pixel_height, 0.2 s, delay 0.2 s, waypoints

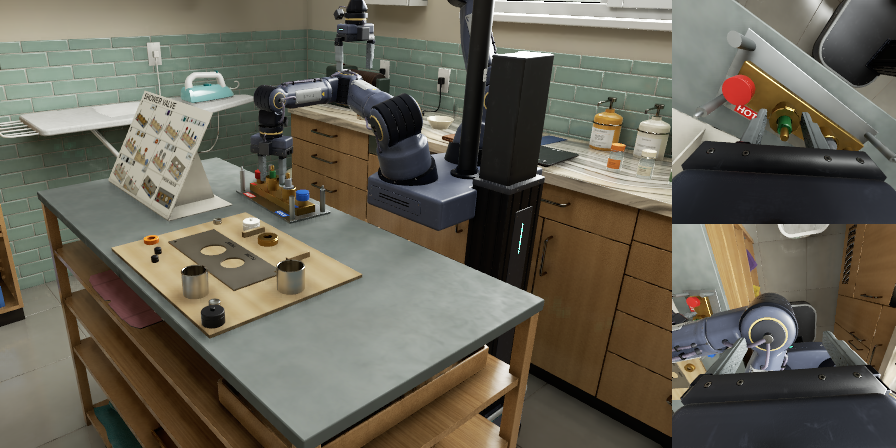R 60 217 1783, 0 100 0, 76 0 65, 110. L -174 500 1544, 0 100 0, 92 0 -39, 49. Base. Camera 563, 0 38 92, 100 -1 0

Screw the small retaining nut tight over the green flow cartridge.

R354065346500500500500 L272177064500410500500 B501500500
